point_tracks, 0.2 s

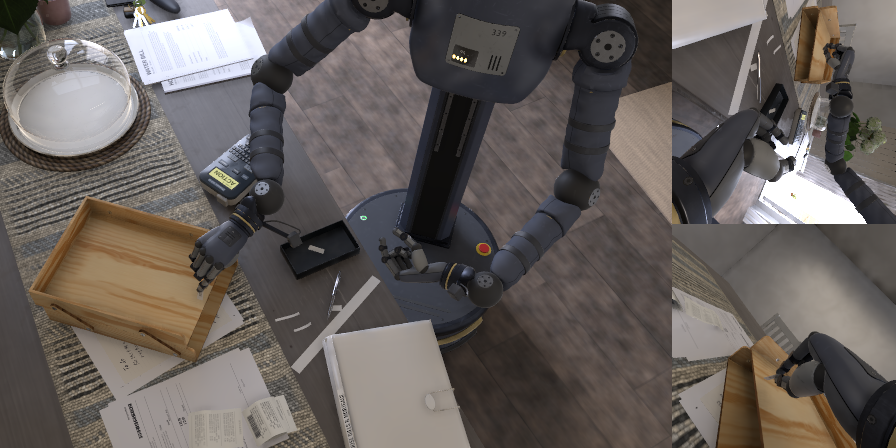R -270 124 1500, -56 74 37, -30 24 -92, 0, tips 15 40 124, 17 51 125, 6 45 64, -10 42 57, -22 42 52. L 116 30 1567, -53 -83 17, 73 -55 -41, 10, tips 15 -29 124, 15 -65 125, 6 -44 74, -10 -41 66, -21 -39 59. Camera 1433, 7 -57 -82
0: (231.2, 240.9, 1.455)
1: (203.6, 282.9, 1.509)
2: (198.9, 286.0, 1.491)
3: (0.015, 0.040, 0.124)
4: (0.017, 0.051, 0.125)
5: (0.006, 0.045, 0.064)
6: (-0.010, 0.042, 0.057)
7: (-0.022, 0.042, 0.052)
10: (421.0, 285.3, 1.547)
11: (395.3, 233.4, 1.561)
12: (384.3, 241.1, 1.574)
13: (0.015, -0.029, 0.124)
14: (0.015, -0.065, 0.125)
15: (0.006, -0.044, 0.074)
16: (-0.010, -0.041, 0.066)
17: (-0.021, -0.039, 0.059)

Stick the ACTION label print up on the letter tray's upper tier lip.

0: (231.4, 243.5, 1.463)
1: (203.9, 285.2, 1.517)
2: (199.3, 288.4, 1.499)
3: (0.016, 0.047, 0.122)
4: (0.018, 0.043, 0.123)
6: (-0.010, 0.041, 0.058)
10: (421.0, 285.3, 1.547)
11: (395.1, 233.4, 1.561)
12: (384.4, 241.0, 1.573)
13: (0.015, -0.028, 0.124)
14: (0.016, -0.065, 0.126)
15: (0.006, -0.043, 0.074)
16: (-0.010, -0.041, 0.065)
